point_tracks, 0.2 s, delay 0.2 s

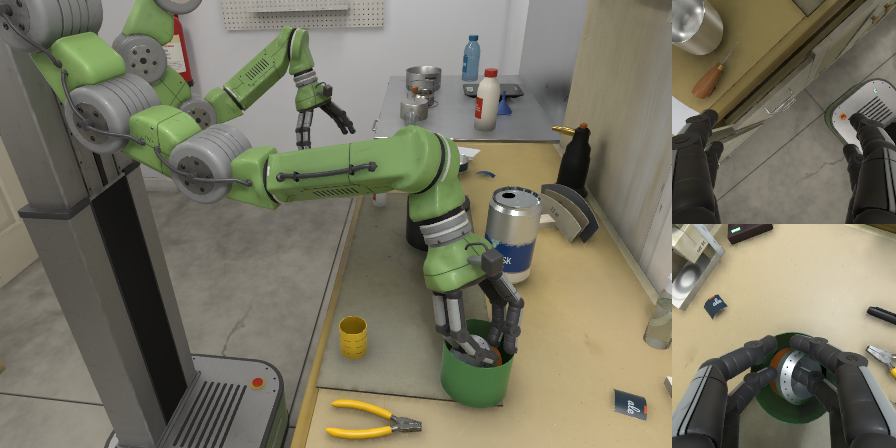R 199 156 608, 38 92 9, -89 39 -26, 12, tips 18 -14 147, 18 14 147, -18 14 146, -18 -15 146. L -24 -226 1268, 33 89 32, -77 45 -45, 126, tips 18 74 147, 18 -74 147, -18 -74 147, -18 74 147. Base. Camera 531, -4 -86 -50
0: (456.8, 258.6, 0.598)
1: (499.9, 338.6, 0.612)
2: (479.6, 350.0, 0.604)
3: (0.018, -0.014, 0.147)
4: (0.018, 0.014, 0.147)
5: (-0.018, 0.014, 0.146)
6: (-0.018, -0.015, 0.146)
10: (310.5, 94.8, 1.229)
11: (304.0, 148.8, 1.235)
12: (346.6, 128.8, 1.301)
13: (0.018, 0.074, 0.147)
14: (0.018, -0.074, 0.147)
15: (-0.018, -0.074, 0.147)
16: (-0.018, 0.074, 0.147)
base: (0.000, 0.000, 0.000)

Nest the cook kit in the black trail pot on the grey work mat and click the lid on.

0: (458.6, 258.9, 0.600)
1: (498.0, 340.9, 0.614)
2: (477.5, 351.4, 0.604)
3: (0.018, -0.014, 0.146)
4: (0.018, 0.015, 0.146)
6: (-0.018, -0.014, 0.146)
10: (310.5, 94.9, 1.229)
11: (304.0, 148.9, 1.235)
12: (346.6, 128.8, 1.301)
